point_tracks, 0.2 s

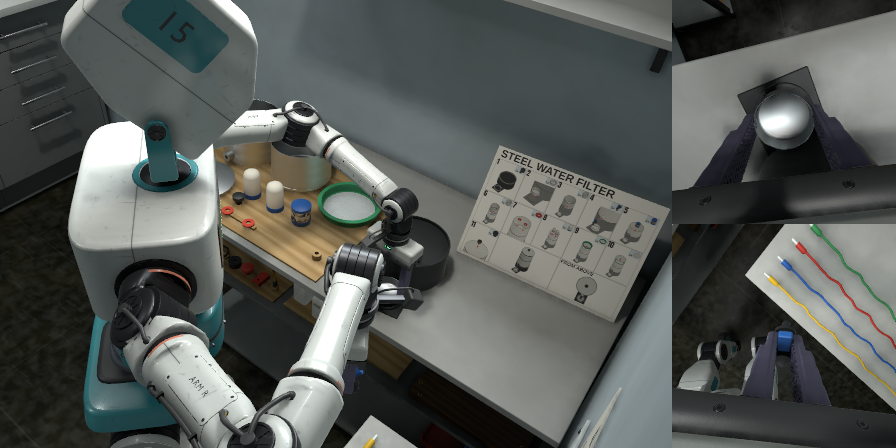R 17 254 987, -5 75 66, -7 65 -75, 16. L 125 154 1458, -5 75 66, -74 -47 48, 67. Base. Camera 1119, 5 -75 -66
0: (350.2, 332.0, 0.908)
1: (345.9, 369.1, 1.001)
2: (344.7, 387.9, 0.974)
10: (392.1, 251.0, 1.378)
11: (372.7, 277.3, 1.479)
12: (400.9, 296.2, 1.437)
base: (0.000, 0.000, 0.000)

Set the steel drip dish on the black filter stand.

0: (350.1, 332.0, 0.908)
1: (345.6, 373.1, 0.995)
2: (344.9, 383.7, 0.980)
10: (391.6, 252.5, 1.381)
11: (373.8, 279.7, 1.479)
12: (398.8, 296.5, 1.441)
